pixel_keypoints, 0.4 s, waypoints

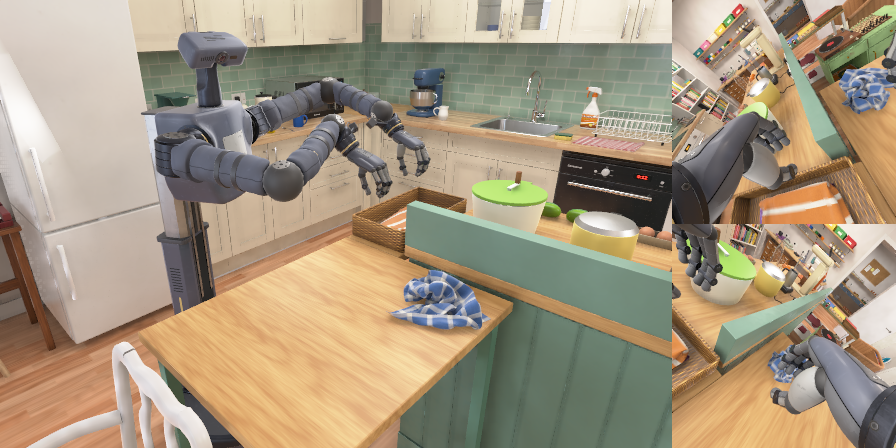R 116 -96 1308, 13 91 39, 90 6 -44, 30, tips 15 24 124, 21 69 126, 4 69 125, -12 70 122, -28 71 109. L 245 -168 1449, 10 96 27, -80 -9 59, 30, tips 15 -25 125, 21 -69 125, 4 -69 125, -13 -70 122, -28 -72 109. Base. Camera 679, -2 -92 -40

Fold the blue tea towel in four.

R534390500529449502547450499t500500500i500500500m500500500r500500500l500500500 L572365500568421498580421502t500500500i500500500m500500500r500500500l500500500 B500500376
